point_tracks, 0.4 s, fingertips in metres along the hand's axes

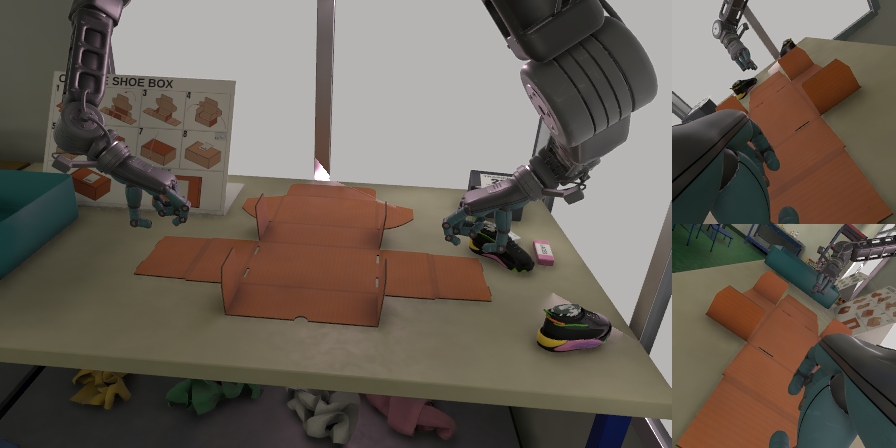R 234 45 927, -21 88 43, -97 -23 -1, 24, tips 16 20 106, 16 74 108, 6 44 74, -10 40 66. L -314 8 964, 14 90 42, -98 9 15, 25, tips 16 -19 106, 16 -74 107, 6 -44 74, -10 -40 66. Base. Camera 495, 4 -90 -43
0: (491.4, 186.6, 0.876)
1: (480.7, 251.7, 0.927)
2: (456.2, 246.0, 0.927)
3 thumb: (0.016, 0.020, 0.106)
4 index: (0.016, 0.074, 0.108)
5 middle: (0.006, 0.044, 0.074)
6 ring: (-0.010, 0.040, 0.066)
10: (143.7, 165.4, 0.914)
11: (151.7, 228.4, 0.968)
12: (174.6, 226.3, 0.961)
13 thumb: (0.016, -0.019, 0.106)
14 index: (0.016, -0.074, 0.107)
15 middle: (0.006, -0.044, 0.074)
16 ring: (-0.010, -0.040, 0.066)
base: (0.000, 0.000, 0.000)

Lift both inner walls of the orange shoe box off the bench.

0: (502.4, 190.4, 0.885)
1: (493.6, 254.5, 0.937)
2: (469.2, 249.7, 0.937)
10: (134.0, 168.2, 0.926)
11: (140.0, 230.1, 0.981)
12: (162.9, 228.8, 0.974)
13 thumb: (0.017, -0.020, 0.106)
14 index: (0.016, -0.075, 0.107)
